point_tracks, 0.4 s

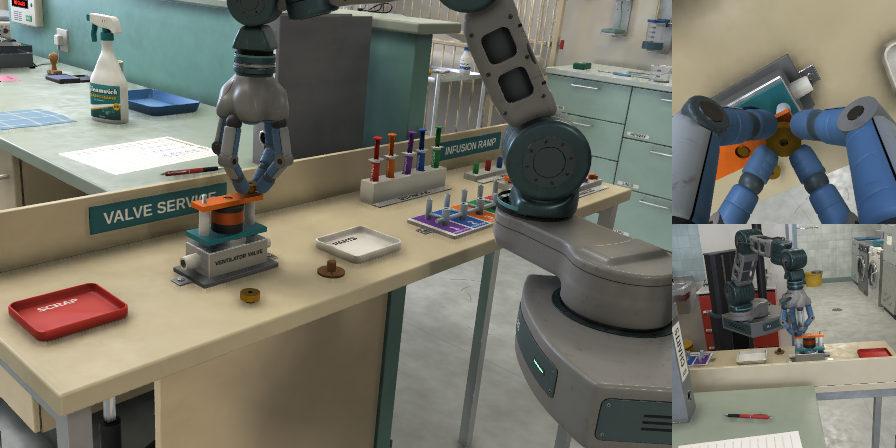R -128 -65 1097, -7 94 33, 87 22 -45, 21, tips 0 -20 156, 20 0 156, 0 20 156, -20 0 156. Base. Camera 439, 6 -94 -33
0: (252.5, 100.0, 1.058)
1: (238.9, 176.9, 1.106)
2: (261.4, 182.2, 1.088)
3: (0.000, -0.020, 0.156)
4: (0.020, 0.000, 0.156)
5: (0.000, 0.020, 0.156)
6: (-0.020, 0.000, 0.156)
base: (0.000, 0.000, 0.000)

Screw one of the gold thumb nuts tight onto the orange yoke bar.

0: (252.3, 99.3, 1.057)
1: (248.5, 176.5, 1.109)
2: (251.7, 181.4, 1.085)
3: (0.000, -0.012, 0.152)
4: (0.006, 0.000, 0.149)
5: (0.000, 0.007, 0.149)
6: (-0.006, 0.000, 0.149)
